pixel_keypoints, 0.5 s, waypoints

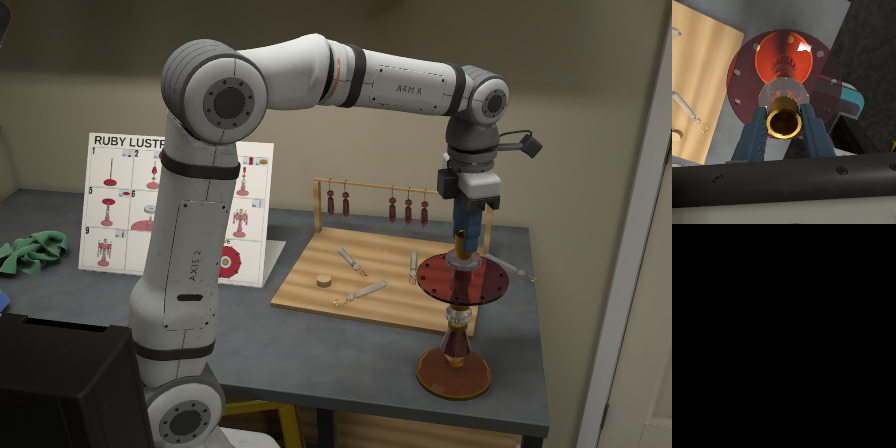R 197 20 1009, 3 87 49, 21 47 -86, 30. Camera 1607, -2 -87 -49

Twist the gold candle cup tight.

R633411500627514487627524513
